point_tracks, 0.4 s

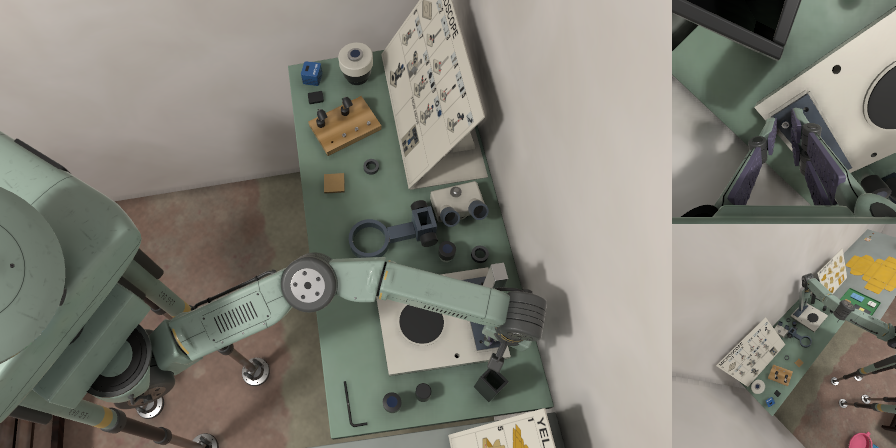R 335 234 1234, 9 33 94, -89 -40 22, 18. Base. Camera 1295, -10 -42 -90
0: (508.5, 327.4, 1.121)
1: (506.6, 340.9, 1.230)
2: (489.1, 332.8, 1.238)
base: (0.000, 0.000, 0.000)

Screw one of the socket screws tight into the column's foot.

0: (508.6, 326.4, 1.122)
1: (507.3, 335.9, 1.234)
2: (488.5, 336.4, 1.237)
